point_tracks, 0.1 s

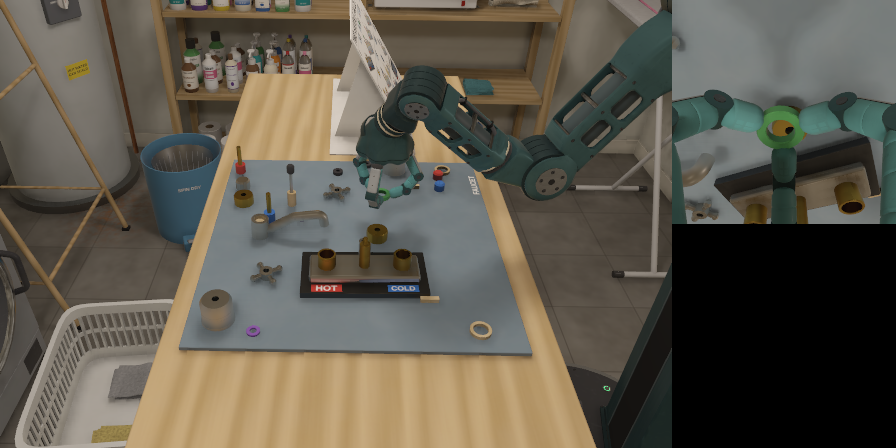R 83 -47 1085, -1 80 61, 62 48 -62, 27, tips 0 -24 136, 18 10 136, -18 10 136. Base. Camera 680, 1 -80 -60
0: (384.8, 139.0, 1.012)
1: (372.4, 191.5, 1.100)
2: (389.8, 203.3, 1.070)
3: (0.000, -0.024, 0.136)
4: (0.018, 0.010, 0.136)
5: (-0.018, 0.010, 0.136)
base: (0.000, 0.000, 0.000)

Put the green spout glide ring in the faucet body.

0: (380.8, 142.8, 0.967)
1: (370.2, 199.9, 1.048)
2: (384.2, 207.5, 1.030)
3: (0.000, -0.022, 0.135)
4: (0.015, 0.009, 0.134)
5: (-0.015, 0.008, 0.134)
